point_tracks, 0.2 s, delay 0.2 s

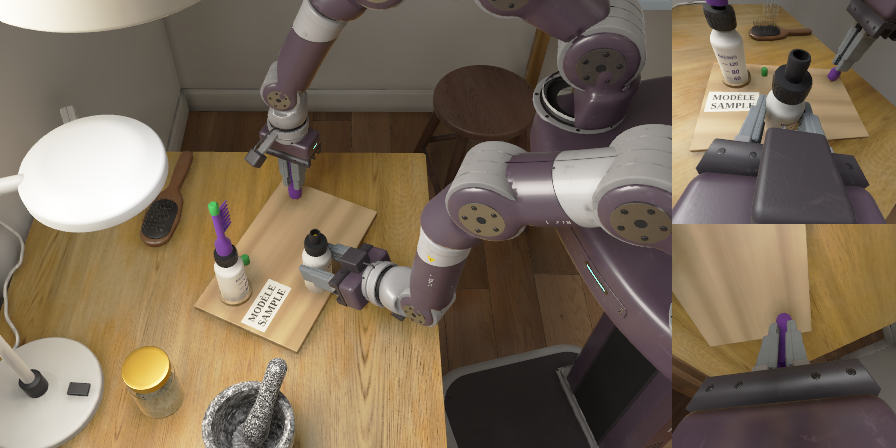R -77 -83 1258, 2 61 79, -90 -34 28, 11. L -29 63 1133, -72 -20 67, 61 -64 47, 47. Base. Camera 1765, -2 -60 -80
0: (288.3, 131.3, 1.163)
1: (300.5, 180.5, 1.254)
2: (285.5, 175.1, 1.262)
10: (372.4, 279.3, 1.053)
11: (330.1, 247.8, 1.149)
12: (305.1, 274.3, 1.117)
base: (0.000, 0.000, 0.000)

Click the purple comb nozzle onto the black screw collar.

0: (290.6, 121.7, 1.077)
1: (301.2, 173.5, 1.171)
2: (290.3, 170.5, 1.175)
10: (372.4, 279.3, 1.053)
11: (329.5, 248.5, 1.148)
12: (305.8, 273.6, 1.118)
